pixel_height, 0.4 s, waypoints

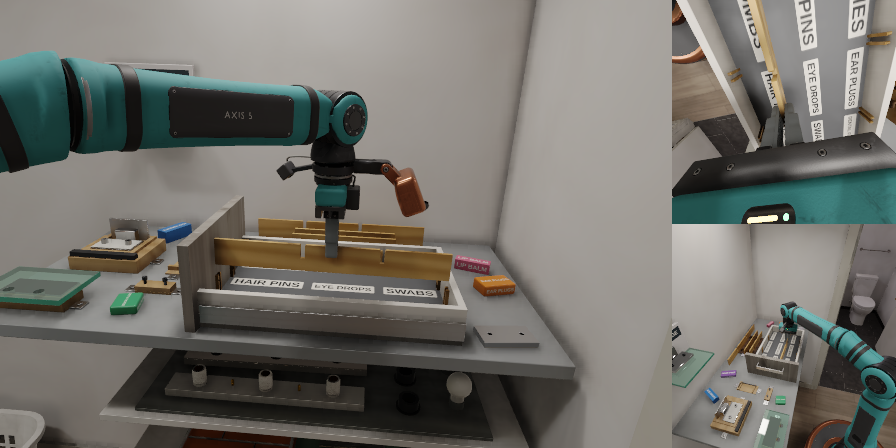R 2 281 689, 1 100 0, 8 0 100, 5. Base. Camera 398, 1 32 95, 100 -3 0

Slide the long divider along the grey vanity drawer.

R330252109500500502495 B500500500
